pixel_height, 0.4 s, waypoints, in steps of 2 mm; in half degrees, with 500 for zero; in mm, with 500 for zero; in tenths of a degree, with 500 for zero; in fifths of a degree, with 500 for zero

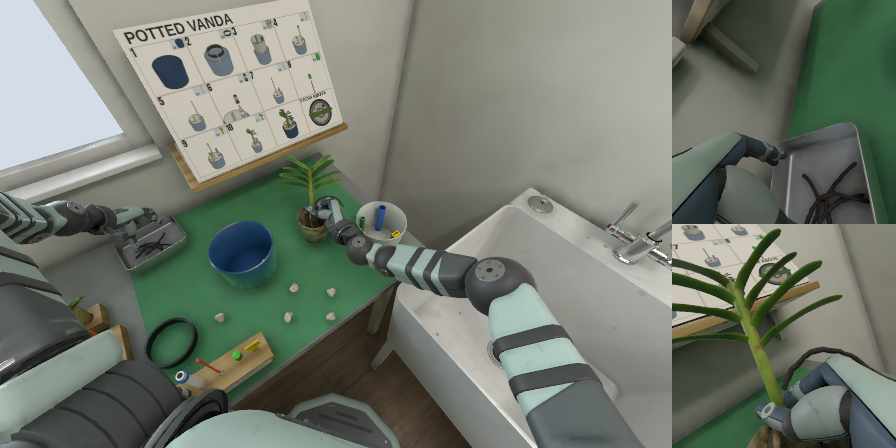R -72 545 490, -90 26 34, 33 -10 94, 0, tips 24 36 104, 15 38 104, 5 38 53, -9 37 47. L -506 582 431, 1 100 0, -12 0 -99, 81, tips 13 11 103, 20 -85 105, 5 -90 105, -8 -34 55. Base. Head 15 51. Camera 1445, 0 78 62, 100 0 0

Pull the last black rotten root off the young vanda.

R308208449499500501500t500499500i500501500m500500500r500500500 L147232432t500499501i500497499m500500499r500500499 B500500500
